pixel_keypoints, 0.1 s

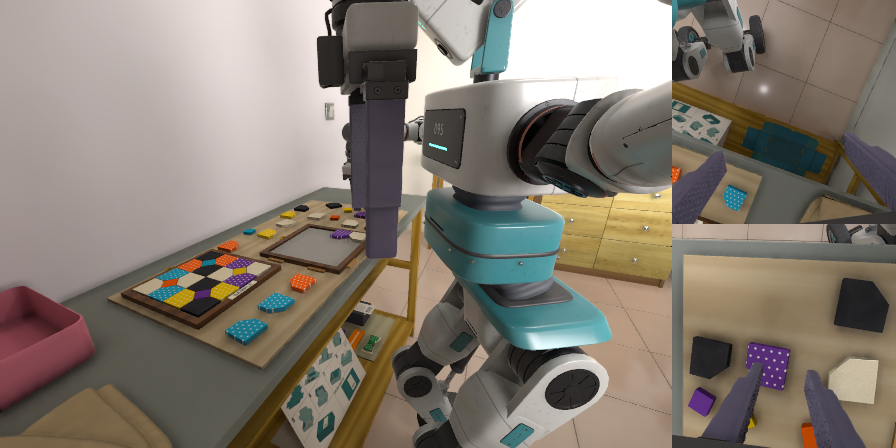R 91 -72 1096, 13 87 48, -51 48 -72, 46. L 34 -9 308, 4 94 35, 3 34 -94, 128. Base. Camera 1180, -4 -94 -34

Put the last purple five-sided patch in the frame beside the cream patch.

R523424518530465516522475517 L533295500 B500500500
